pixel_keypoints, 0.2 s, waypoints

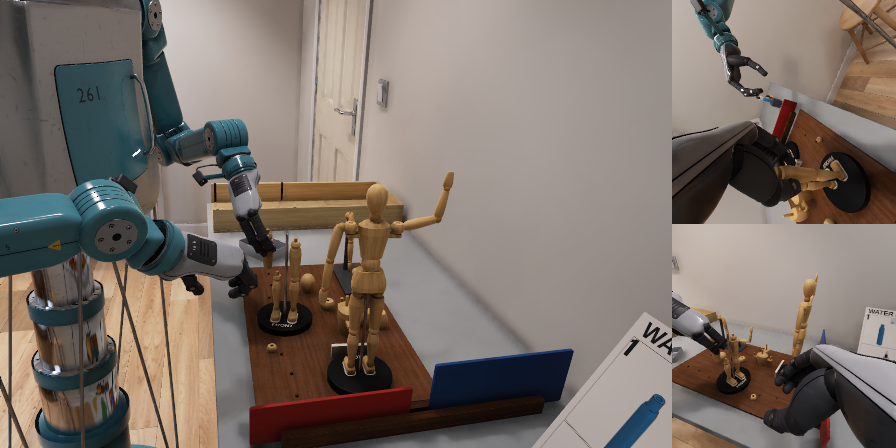R -170 89 705, -16 55 82, 98 -1 20, 33, tips 15 23 125, 24 71 126, 6 71 125. L -131 38 934, 40 83 39, -16 -36 92, 16, tips 15 -31 124, 24 -61 126, 6 -62 125. Base. Camera 1333, 6 -93 -36

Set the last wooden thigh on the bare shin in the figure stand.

R377527500359593499401591501t500500500i500500500m500500500 L408446495438525484437532499t501489497i499506498m500505498 B500500500
